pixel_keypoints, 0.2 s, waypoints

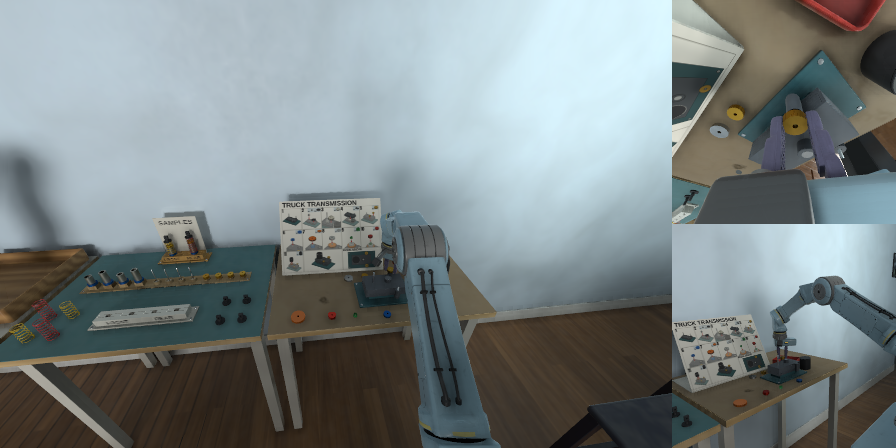R 196 165 920, 0 86 51, 88 24 -40, 23. Camera 1488, 0 -86 -51

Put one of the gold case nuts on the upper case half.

R555525504549561501553565504
